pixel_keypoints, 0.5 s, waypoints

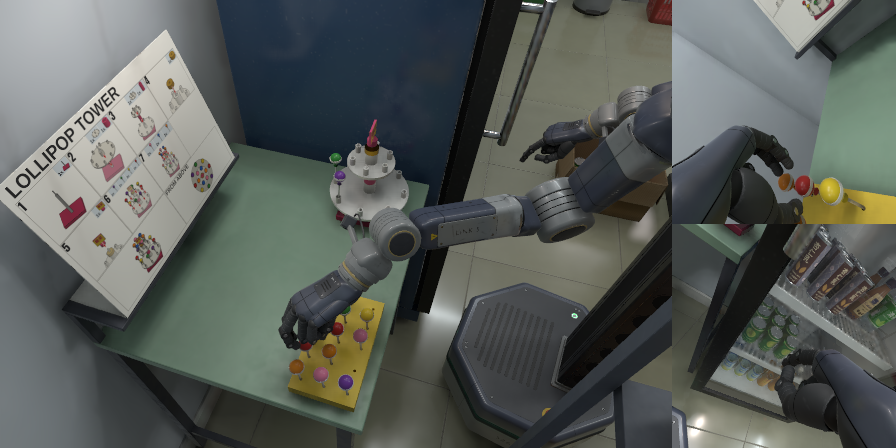R 549 -156 1201, 2 63 78, -87 -37 32, 0, tips 33 78 95, 29 110 122, 6 40 64, -10 37 59, -22 38 55. L -47 192 800, -14 84 52, 91 -9 40, 33, tips 15 -22 124, 24 -71 125, 6 -71 126, -10 -40 66, -22 -39 59. Base. Camera 1652, -1 -63 -78

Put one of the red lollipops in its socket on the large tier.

R727354500t500500500i499499500m500500500r500500500l500500500 L476596524479671518458678526t500494500i500506500m500507500r500500500l500500500 B500500500
